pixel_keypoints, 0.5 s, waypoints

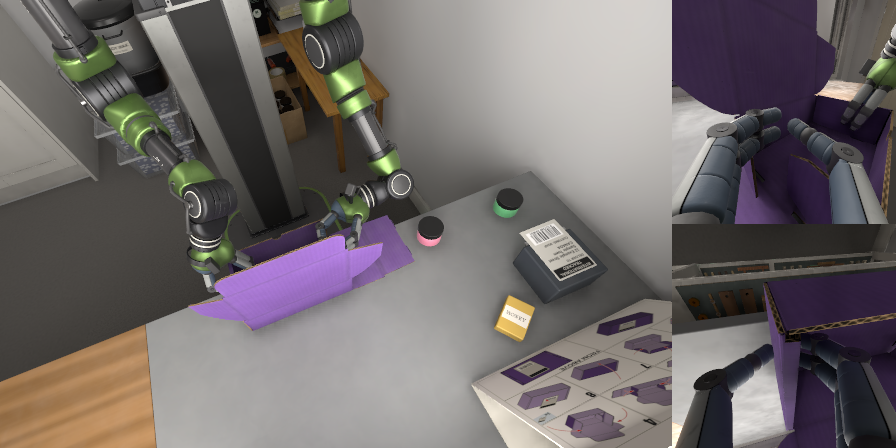R -214 139 795, 36 66 65, 87 -49 2, 17, tips 0 -18 143, 12 16 144, -12 16 143. L -13 51 768, -42 75 -51, -90 -27 34, 7, tips 0 13 145, 12 -12 146, -12 -10 146. Base. Camera 753, -8 -55 -83

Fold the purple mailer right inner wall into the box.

R389542497403594502411591505t500518493i500488496m500491497 L515475503487530503500537500t500500500i500501500m500499500 B500500500
